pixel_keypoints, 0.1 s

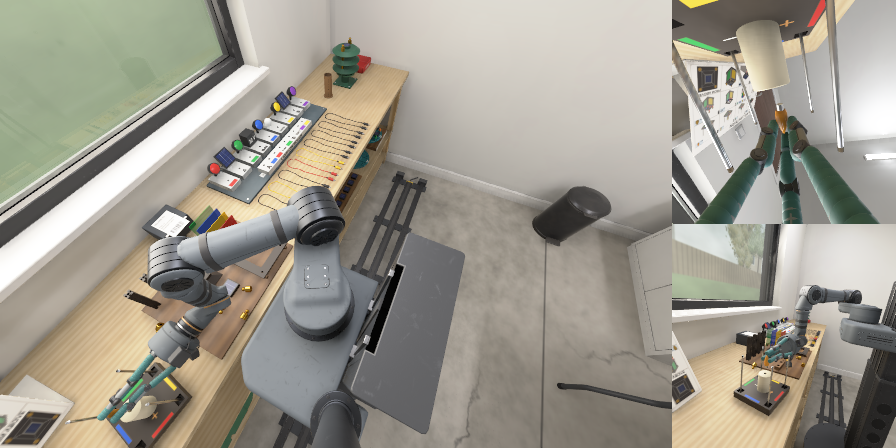R -502 420 546, -56 71 -44, 72 67 17, 17. Base. Camera 840, 0 -53 -85

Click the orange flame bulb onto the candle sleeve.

R324702504273774507282781502 B500500500
